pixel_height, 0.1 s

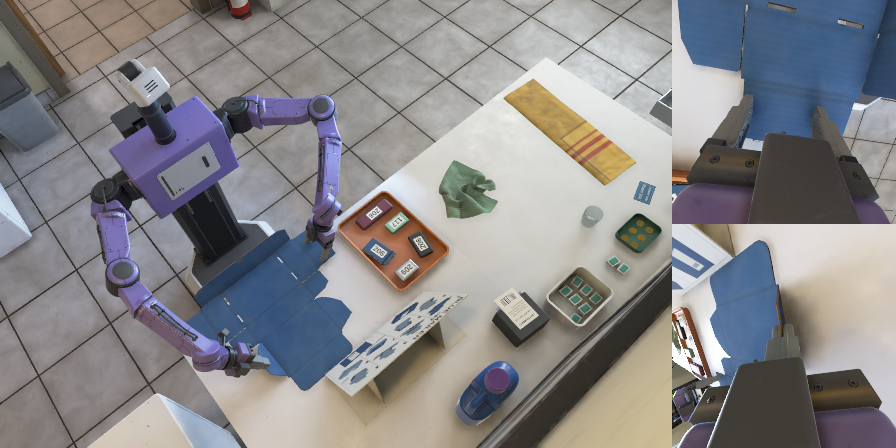R -348 1589 413, 63 77 8, -63 57 -53, 2. L -200 1618 813, -26 94 -22, -64 0 77, 77. Base. Camera 1637, -7 87 49, 100 8 0

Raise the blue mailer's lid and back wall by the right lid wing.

R261361056496500489498 L316250002501500500499 B500500500
